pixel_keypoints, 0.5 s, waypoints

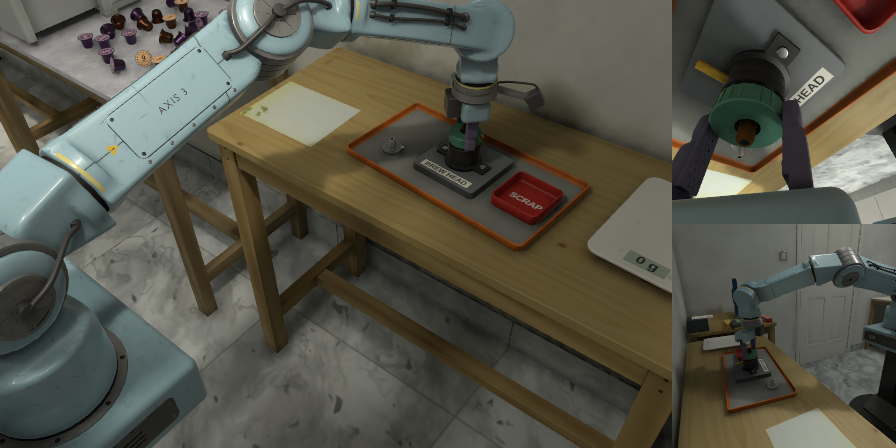R 217 -135 1024, 6 72 69, 6 69 -72, 53. Base. Camera 698, -6 -73 -68

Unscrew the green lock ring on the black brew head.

R644277502627359497648389507 B500500500
